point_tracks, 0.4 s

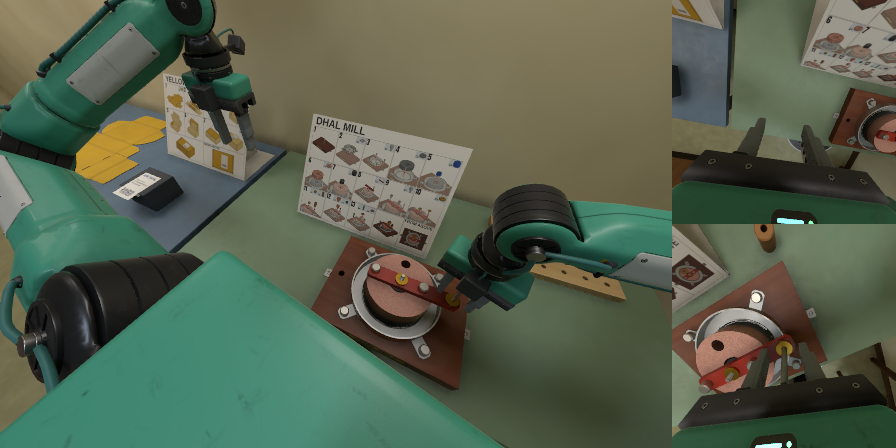R 225 134 419, 0 64 76, 72 53 -44, 44. L -206 -176 471, 0 65 76, 91 31 -26, 53. Base. Camera 547, 0 -64 -76
0: (489.2, 261.5, 0.328)
1: (439.7, 283.5, 0.433)
2: (472.4, 306.2, 0.405)
10: (213.0, 73.5, 0.380)
11: (251.2, 143.1, 0.462)
12: (223.3, 135.8, 0.481)
base: (0.000, 0.000, 0.000)

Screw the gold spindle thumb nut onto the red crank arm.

0: (531.8, 232.9, 0.335)
1: (472.6, 261.8, 0.440)
2: (507.6, 281.8, 0.413)
10: (213.0, 73.4, 0.379)
11: (251.2, 143.1, 0.461)
12: (223.3, 135.8, 0.481)
